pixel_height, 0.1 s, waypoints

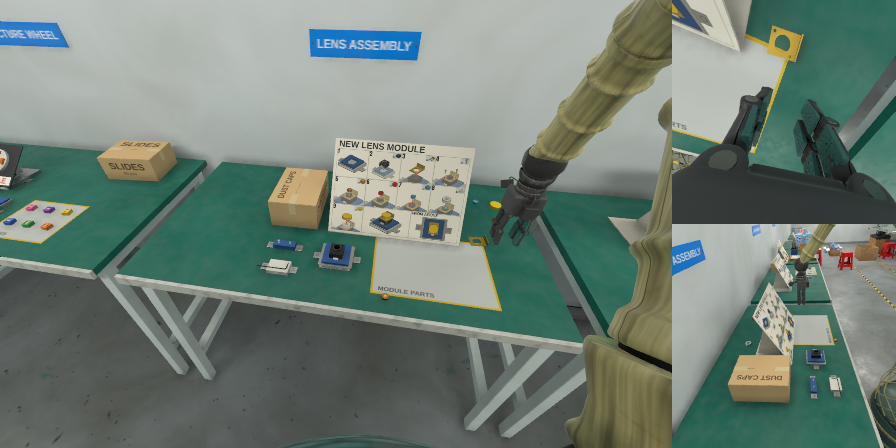R 472 563 606, -1 100 0, 100 1 -10, 40. Base. Camera 668, 0 65 76, 100 0 0

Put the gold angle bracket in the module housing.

R494225079500509499500 B500500500
